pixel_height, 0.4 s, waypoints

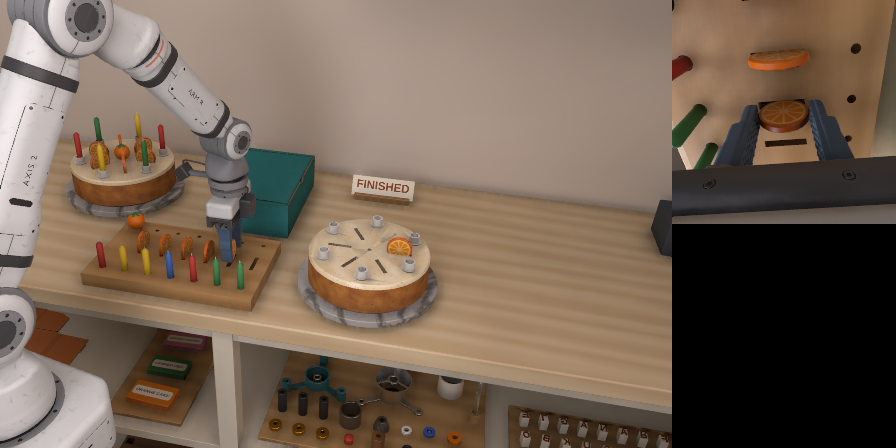R -167 698 1061, 0 100 -1, 20 1 98, 42. Base. Camera 752, 2 52 86, 100 -4 0

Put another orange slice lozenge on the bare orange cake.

R262221111500516500499
